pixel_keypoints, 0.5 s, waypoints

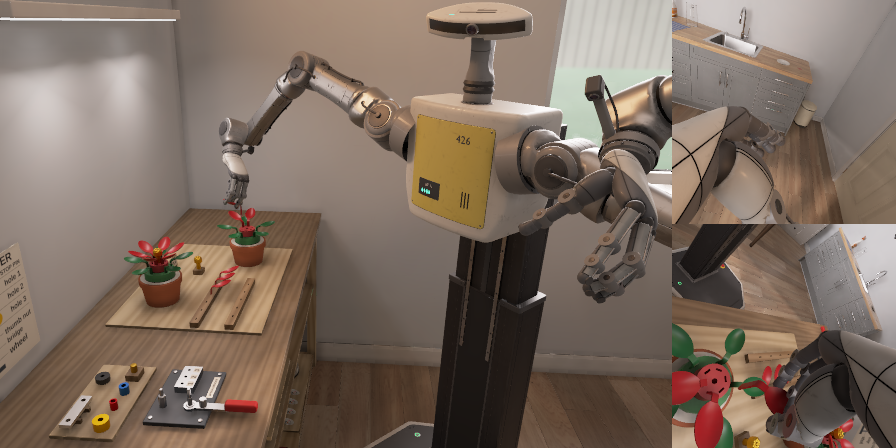R -341 -76 1685, -36 91 21, 57 39 -73, 15, tips 15 32 135, 26 77 136, 6 49 125, -12 67 132. L 252 27 591, -78 62 12, -25 -48 84, 104, tips 9 10 133, 25 -112 135, 6 -113 135, -11 -113 131. Base. Camera 785, 2 -93 -37

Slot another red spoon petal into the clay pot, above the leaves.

R406430510394480506396482513t501506499i500497499m500501500r500498499 L805436501 B500500500
